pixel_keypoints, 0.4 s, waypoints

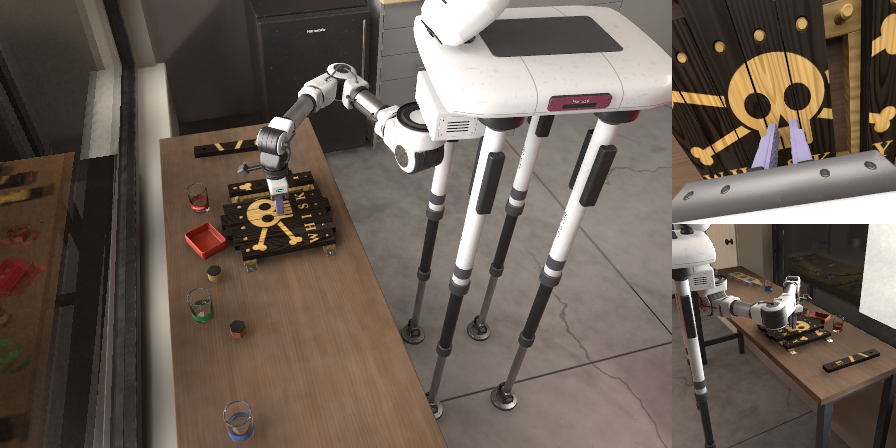R -160 -47 1551, 0 73 69, -25 -66 70, 16. Base. Camera 1073, 0 -73 -69

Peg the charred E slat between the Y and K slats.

R435390492441456483436430501 B500500500
